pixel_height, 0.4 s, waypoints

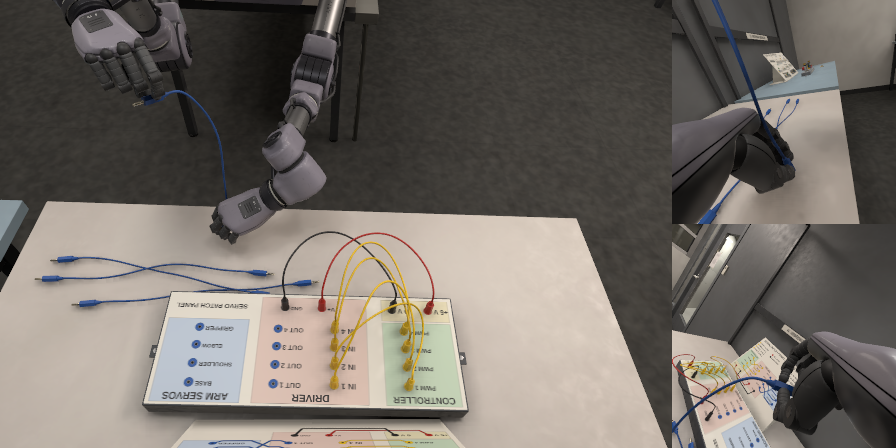R -247 431 546, 34 85 -40, 50 -52 -69, 0, tips 15 35 109, 22 55 110, 5 45 63, -12 43 56, -28 40 51. L -204 796 604, -40 90 19, 80 23 56, 5, tips 14 -38 124, 21 -58 126, 5 -57 125, -11 -51 122, -29 -52 109. Base. Camera 839, 3 79 61, 100 -4 0

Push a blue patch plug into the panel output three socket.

R147125356522503487499t503515492i499484488m500500500r500500500l500500500 L248210114481497500495t504482493i499514495m500506497r500500500l500499500
